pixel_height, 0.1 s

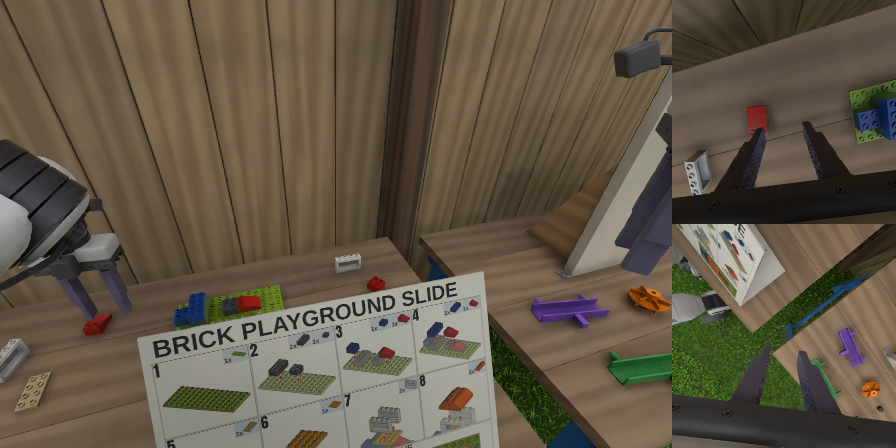R 347 229 287, 0 100 0, 50 0 86, 38. L -457 495 432, 1 100 0, 99 -1 17, 54. Base. Camera 552, 0 56 83, 100 0 0

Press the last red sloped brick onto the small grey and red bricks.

R634249323500500500500 L091312050500502500500
